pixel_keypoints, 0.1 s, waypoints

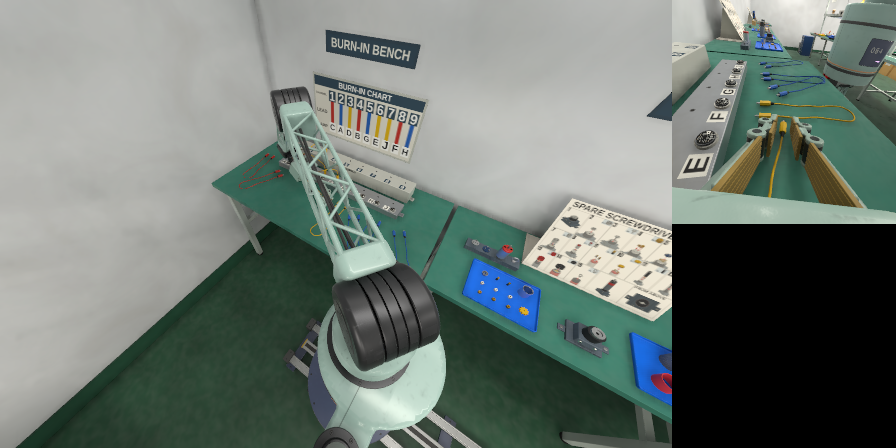R -49 -131 1158, 61 79 -5, -73 53 -44, 26. Base. Camera 1648, 0 -63 -78

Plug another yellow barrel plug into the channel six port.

R476435501493459502486465502 B500500500
